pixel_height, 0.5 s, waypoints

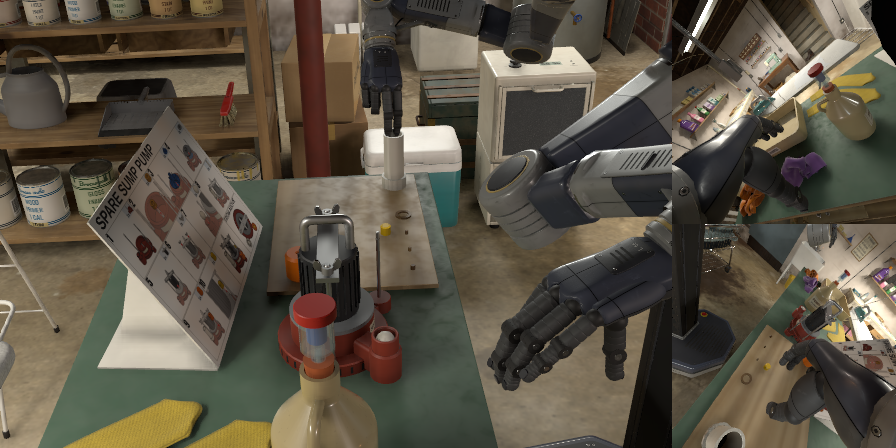R 77 592 1374, 0 100 -1, 1 -1 -100, 59, tips 15 10 124, 23 84 126, 6 84 126, -10 40 66, -21 39 60. L 180 477 535, -24 96 -13, 95 26 17, 96, tips 15 12 123, 21 -106 124, 4 -106 125, -13 -107 122, -28 -104 102. Base. Camera 789, -2 51 86, 100 5 0

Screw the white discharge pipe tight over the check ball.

R391119161501478501501t500500500i500500500m500500500r500500500l500500500 B500500500
